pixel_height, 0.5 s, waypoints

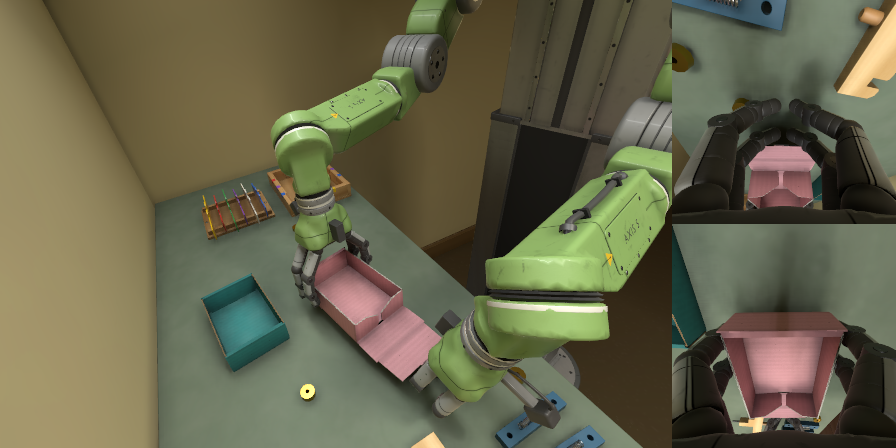R -56 435 431, 7 99 -8, 78 0 63, 102, tips 18 -61 148, 18 57 147, -18 56 147, -18 -59 147. L 88 462 241, -20 95 24, -79 -1 -62, 7, tips 18 13 145, 18 -11 145, -18 -11 145, -18 11 145. Base. Camera 491, -7 59 80, 99 13 0

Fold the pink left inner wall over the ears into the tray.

R335277055500501500485t500500499i500494501m500495500r500510501 L435372034500500500508t500503501i500495501m500495501r500504502 B500500500
